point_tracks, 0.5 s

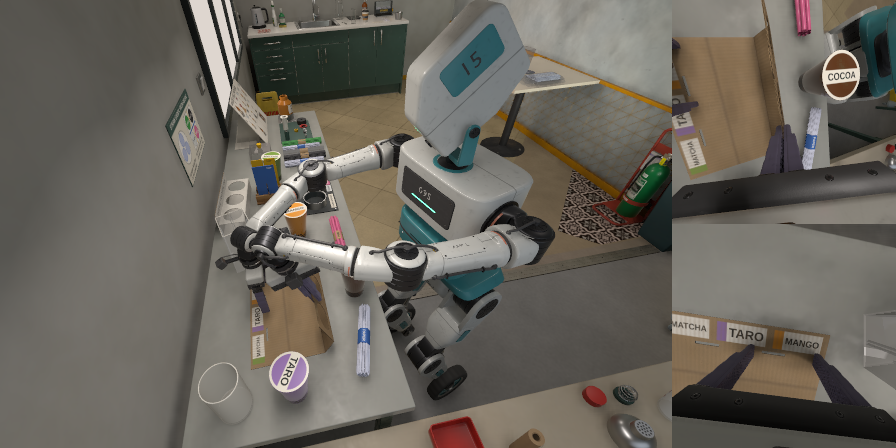R -237 232 1020, 5 74 67, -22 -65 73, 108. L -57 205 868, 37 63 68, 90 -41 -11, 2. Base. Camera 862, -5 -74 -68
0: (255.3, 270.1, 0.939)
1: (264.3, 309.6, 0.973)
2: (262.4, 278.0, 1.066)
10: (295.2, 273.5, 0.787)
11: (318.3, 294.2, 0.867)
12: (311.4, 297.2, 0.869)
base: (0.000, 0.000, 0.000)

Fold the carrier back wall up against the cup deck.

0: (256.0, 272.8, 0.949)
1: (265.1, 312.2, 0.982)
2: (263.1, 279.9, 1.077)
10: (310.7, 271.5, 0.793)
11: (334.2, 292.2, 0.874)
12: (313.8, 299.4, 0.876)
